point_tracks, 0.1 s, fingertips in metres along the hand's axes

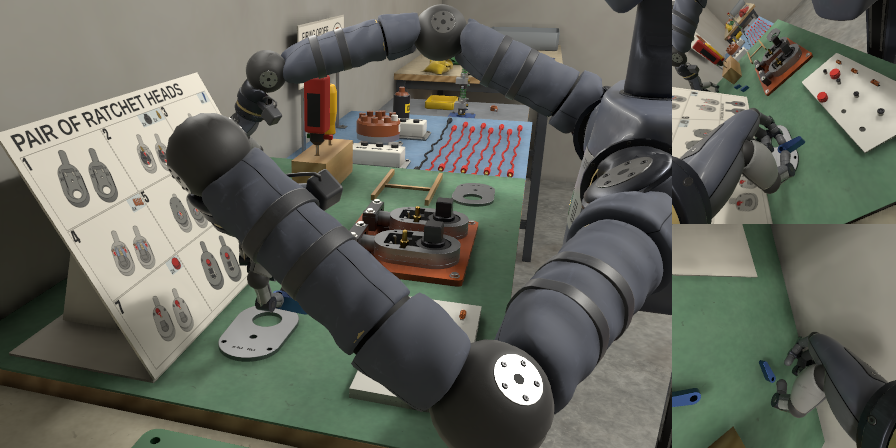R -179 -84 1267, 19 72 67, -94 32 -8, 13, tips 17 27 106, 17 67 108, 7 43 74, -10 40 66, -22 39 59. L -63 89 733, -1 93 36, -33 33 -88, 2, tips 18 -34 106, 19 -57 108, 7 -44 65, -10 -41 58, -22 -41 52. Base. Camera 422, 0 -93 -37
0: (222.9, 128.0, 1.187)
1: (249.9, 176.3, 1.268)
2: (233.5, 181.8, 1.266)
3 thumb: (0.017, 0.027, 0.106)
4 index: (0.017, 0.067, 0.108)
5 middle: (0.007, 0.043, 0.074)
6 ring: (-0.010, 0.040, 0.066)
7 little: (-0.022, 0.039, 0.059)
10: (275.4, 200.9, 0.690)
11: (274.1, 307.6, 0.723)
12: (282.1, 298.9, 0.742)
13 thumb: (0.018, -0.034, 0.106)
14 index: (0.019, -0.057, 0.108)
15 middle: (0.007, -0.044, 0.065)
16 ring: (-0.010, -0.041, 0.058)
17 little: (-0.022, -0.041, 0.052)
base: (0.000, 0.000, 0.000)

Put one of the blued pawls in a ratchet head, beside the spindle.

0: (219.9, 128.2, 1.186)
1: (247.5, 176.1, 1.268)
2: (231.2, 181.5, 1.265)
4 index: (0.018, 0.067, 0.107)
10: (300.2, 187.2, 0.735)
11: (298.8, 287.7, 0.770)
12: (305.3, 280.4, 0.788)
13 thumb: (0.018, -0.040, 0.103)
14 index: (0.020, -0.050, 0.104)
15 middle: (0.007, -0.045, 0.064)
16 ring: (-0.010, -0.042, 0.057)
17 little: (-0.022, -0.042, 0.051)
